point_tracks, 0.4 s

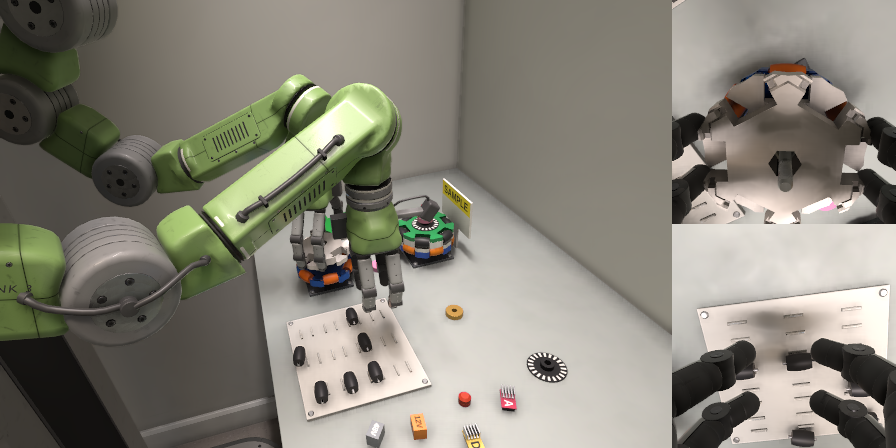R 59 97 635, 11 85 51, 14 50 -86, 33, tips 18 -25 147, 18 25 147, -18 24 146, -18 -24 146. L -27 37 790, 10 85 51, 27 -52 81, 95, tips 18 57 148, 18 -55 147, -18 -55 147, -18 56 146. Base. Camera 513, -10 -85 -51
0: (370.0, 219.1, 0.573)
1: (371.5, 278.4, 0.658)
2: (379.5, 301.3, 0.612)
3: (0.018, -0.025, 0.147)
4: (0.018, 0.025, 0.147)
5: (-0.018, 0.024, 0.146)
6: (-0.018, -0.024, 0.146)
10: (311.9, 183.8, 0.729)
11: (329.4, 226.6, 0.837)
12: (310.2, 261.9, 0.744)
13: (0.018, 0.057, 0.148)
14: (0.018, -0.055, 0.147)
15: (-0.018, -0.055, 0.147)
16: (-0.018, 0.056, 0.146)
base: (0.000, 0.000, 0.000)

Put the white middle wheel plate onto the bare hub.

0: (369.9, 219.1, 0.574)
1: (371.5, 278.4, 0.658)
2: (379.5, 301.3, 0.612)
10: (313.2, 194.8, 0.741)
11: (329.2, 237.7, 0.842)
12: (313.0, 268.9, 0.761)
13: (0.018, 0.044, 0.148)
14: (0.018, -0.029, 0.147)
15: (-0.018, -0.029, 0.147)
16: (-0.018, 0.026, 0.145)
